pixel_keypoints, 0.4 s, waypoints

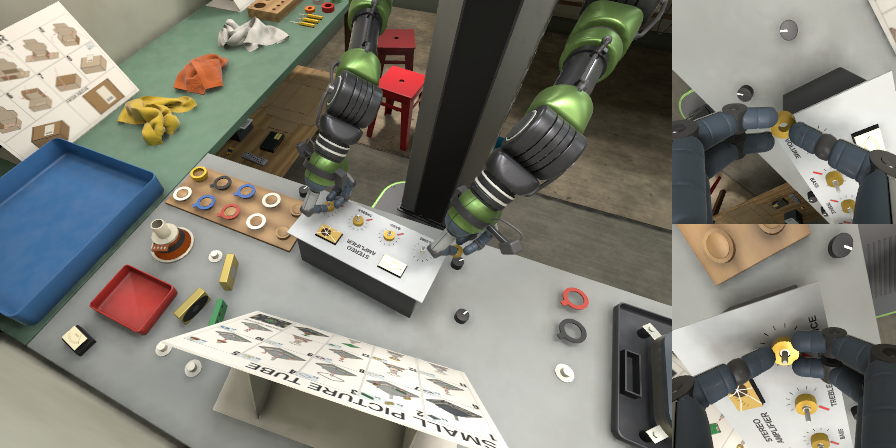R -14 -34 742, 3 58 81, 70 -59 40, 12, tips 0 -15 129, 12 14 131, -12 13 130. L 216 48 634, 3 58 82, -90 36 -22, 9, tips 0 12 129, 12 -13 130, -12 -14 131. Base. Camera 703, -4 -58 -81

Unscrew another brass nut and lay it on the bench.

R488413501489478503495470497t500505498i500494496m500496498 L652526589629580575636572574t500495497i500504498m500505498 B500501500
